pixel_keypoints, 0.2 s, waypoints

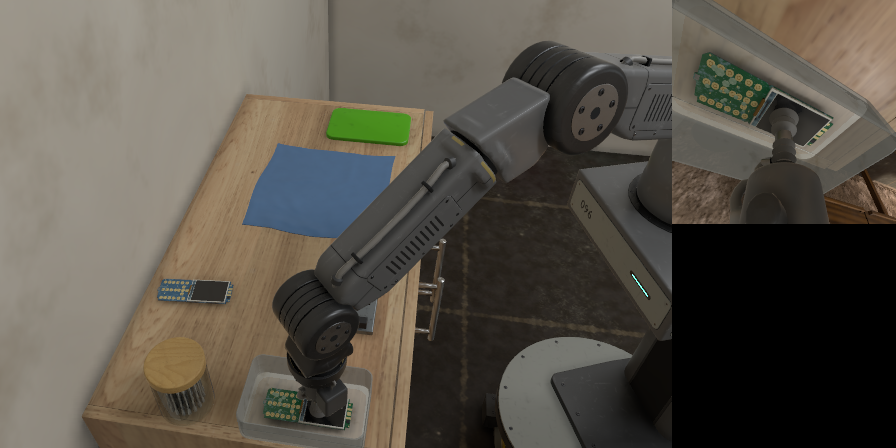R -22 239 775, 0 72 69, 82 -40 42, 0. Base. Camera 720, 0 -72 -69

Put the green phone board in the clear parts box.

R480696502463793490501757512 B500500500
